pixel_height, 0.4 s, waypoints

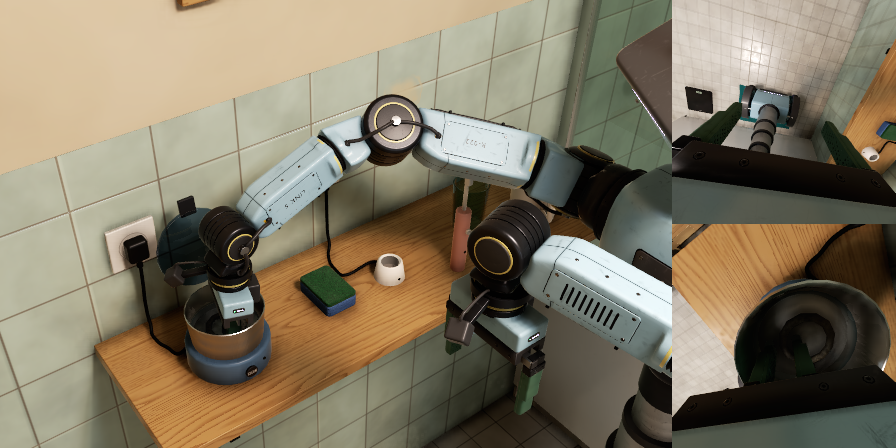R -173 954 950, -6 100 -1, -34 -1 94, 22. L 185 752 688, 0 100 0, -59 0 81, 110. Camera 1020, 0 61 80, 100 0 0

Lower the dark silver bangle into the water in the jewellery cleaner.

R228326087500500501501 L486371268
